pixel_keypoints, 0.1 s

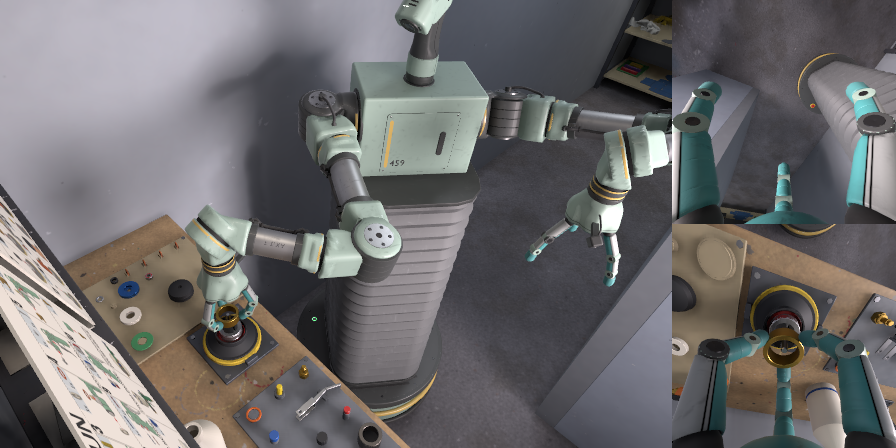R -221 183 985, -5 72 70, 54 61 -58, 41, tips 0 -28 147, 24 14 146, -26 15 146. L 458 56 939, -5 72 70, -99 5 -13, 142, tips 0 82 147, 71 -41 147, -71 -41 147. Base. Camera 929, 5 -72 -69

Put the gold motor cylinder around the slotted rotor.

R386581507388624502397648511t500512496i488492495m513490495 L758473500693545500770537500 B500500500
